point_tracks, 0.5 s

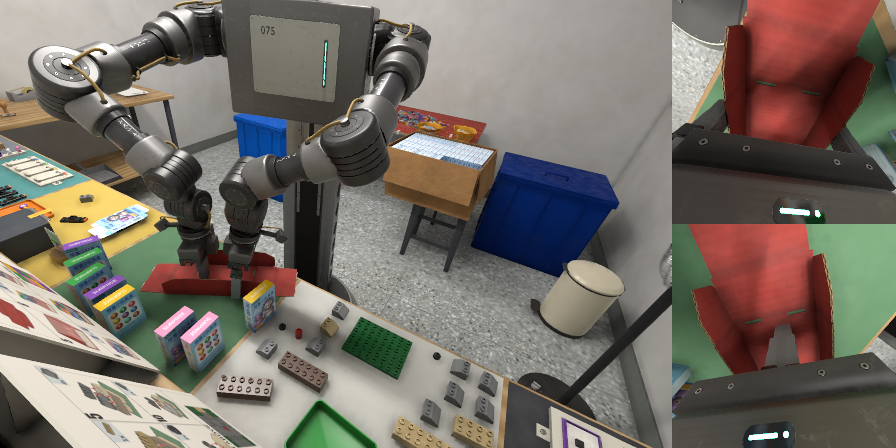R -337 125 787, -8 82 57, -3 -57 82, 0. L -241 133 787, -23 80 55, 2 57 -82, 110. Base. Camera 592, 8 -82 -57
0: (194.9, 234.5, 0.719)
1: (201.8, 274.9, 0.779)
2: (204.4, 269.4, 0.795)
10: (243.7, 238.5, 0.721)
11: (234.3, 294.3, 0.733)
12: (246.2, 258.1, 0.840)
base: (0.000, 0.000, 0.000)

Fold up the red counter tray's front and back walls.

0: (194.8, 235.6, 0.720)
1: (201.8, 275.8, 0.779)
2: (204.4, 270.3, 0.796)
10: (243.7, 240.0, 0.722)
11: (234.5, 295.5, 0.736)
12: (246.3, 259.1, 0.842)
